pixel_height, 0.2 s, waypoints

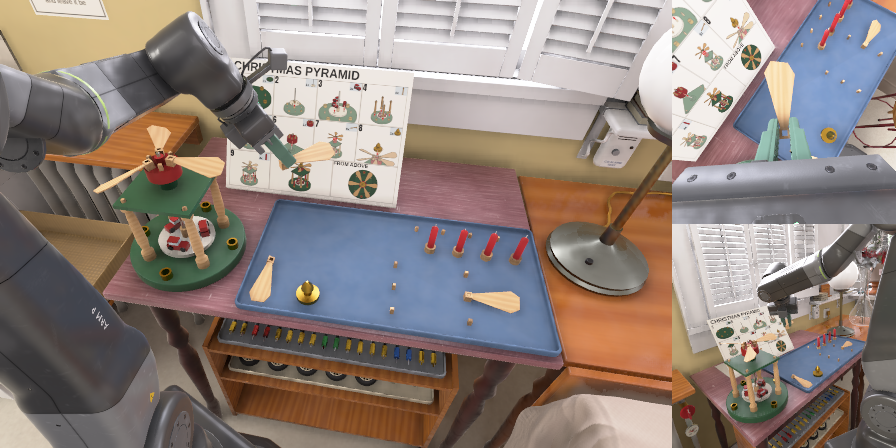R -81 401 568, 46 86 21, 46 -3 -89, 12. Base. Camera 643, 1 70 71, 100 -1 0

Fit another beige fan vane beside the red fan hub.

R248139267500487500496 B500500500
